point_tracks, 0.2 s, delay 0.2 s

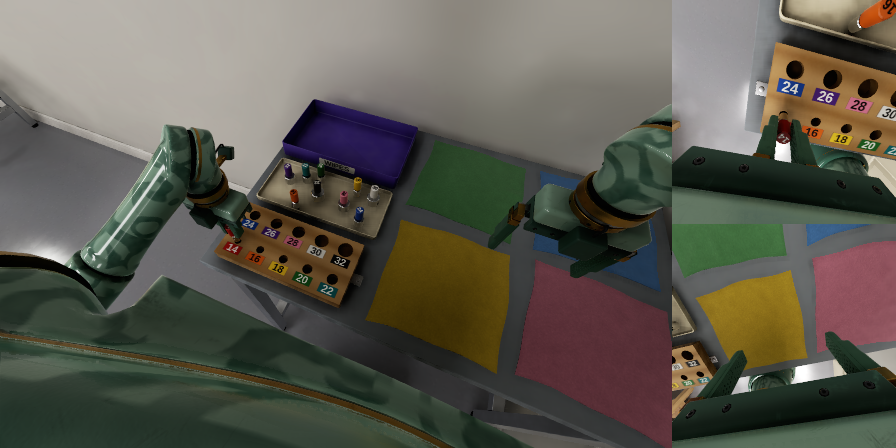R 305 46 435, 0 52 86, 92 34 -21, 110. L -212 11 583, 0 52 85, 92 33 -20, 17. Base. Camera 578, 0 -52 -86
0: (596.2, 209.2, 0.332)
1: (490.8, 238.3, 0.448)
2: (581.6, 269.1, 0.421)
10: (209.6, 192.3, 0.481)
11: (239.2, 231.3, 0.579)
12: (223.7, 225.1, 0.587)
base: (0.000, 0.000, 0.000)

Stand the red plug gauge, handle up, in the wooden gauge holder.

0: (596.2, 209.2, 0.332)
1: (490.9, 238.3, 0.449)
2: (581.7, 269.1, 0.421)
10: (210.3, 193.5, 0.483)
11: (239.2, 231.9, 0.582)
12: (224.8, 226.2, 0.589)
